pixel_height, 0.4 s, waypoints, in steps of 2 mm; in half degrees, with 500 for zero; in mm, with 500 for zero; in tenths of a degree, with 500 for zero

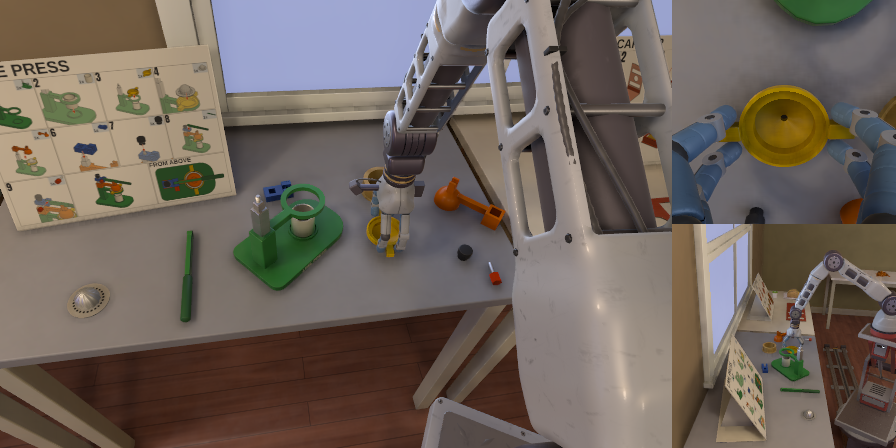R 149 672 560, 0 100 0, -7 0 100, 81, tips 19 -49 146, 18 49 147, -18 48 147, -18 -49 146. Base. Camera 1565, 5 76 64, 100 -6 0

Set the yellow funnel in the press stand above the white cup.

R386228445500500500486t500505500i500492500m500492500r500509500 B500500500
